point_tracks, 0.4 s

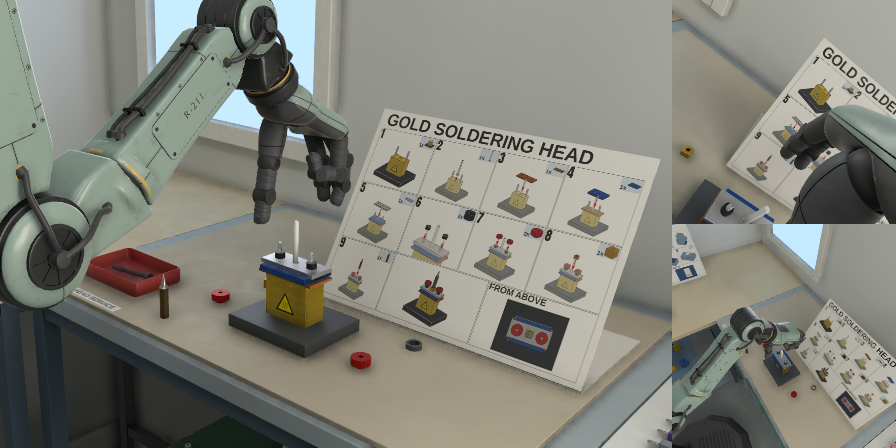R -49 -31 1091, -3 95 31, 65 -22 73, 109, tips 19 -8 149, 31 120 150, 8 120 150, -13 49 79. Camera 1360, 4 -95 -32
0: (298.8, 107.2, 1.054)
1: (261.4, 209.6, 1.044)
2: (329.8, 189.9, 1.138)
3: (0.019, -0.008, 0.149)
4: (0.031, 0.120, 0.150)
5: (0.008, 0.120, 0.150)
6: (-0.013, 0.049, 0.079)

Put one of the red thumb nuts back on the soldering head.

0: (299.0, 106.7, 1.054)
1: (259.9, 209.5, 1.042)
2: (331.3, 189.0, 1.140)
3: (0.019, -0.013, 0.148)
4: (0.029, 0.125, 0.149)
5: (0.008, 0.115, 0.149)
